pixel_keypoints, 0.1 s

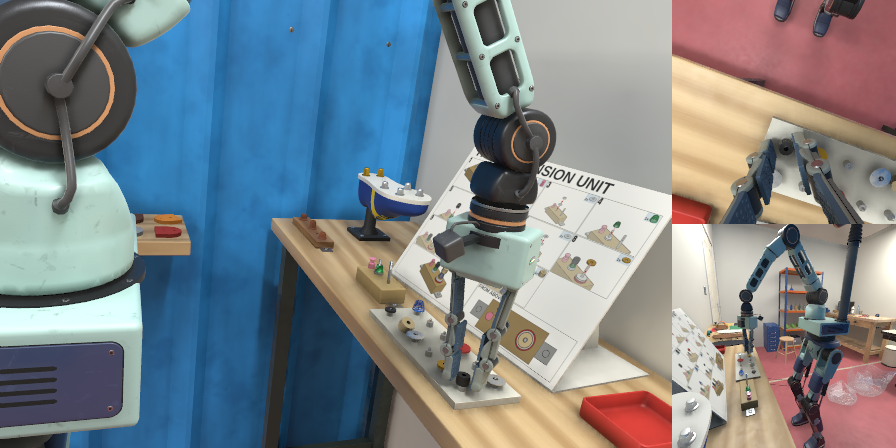R 159 173 689, -12 95 27, -82 -25 52, 23. Base. Camera 372, 12 -96 -27

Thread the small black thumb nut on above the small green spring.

R647574500637716509622706491 B500500500
